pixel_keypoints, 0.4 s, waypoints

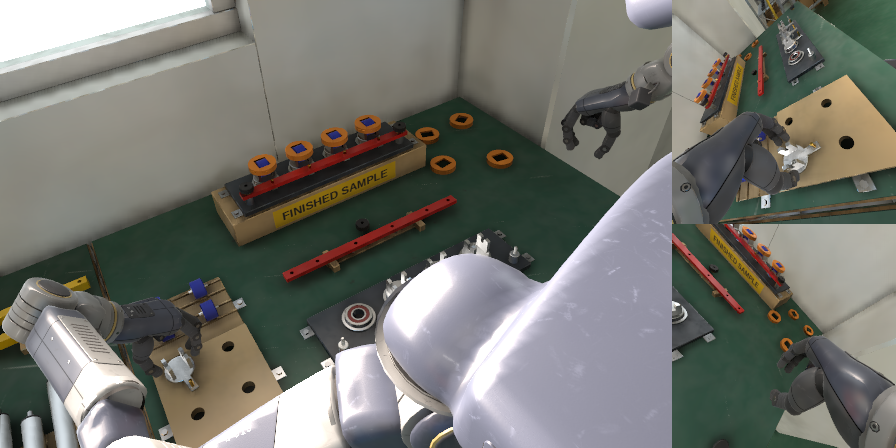R 467 -144 999, 8 73 67, -70 -44 56, 35, tips 15 22 124, 23 72 126, 6 72 125, -10 40 66, -22 39 59. L -257 213 851, 8 73 67, -75 49 -44, 47, tips 15 -16 124, 23 -78 126, 6 -78 125, -10 -40 66, -21 -39 59. Base. Camera 760, -8 -73 -68

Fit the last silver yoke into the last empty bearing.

R764297500760390501736377498t500500500i500500500m500500500r500500500l500500500 L317634509323721509357686506t500500500i500501500m500500500r500500500l501500499 B500500500
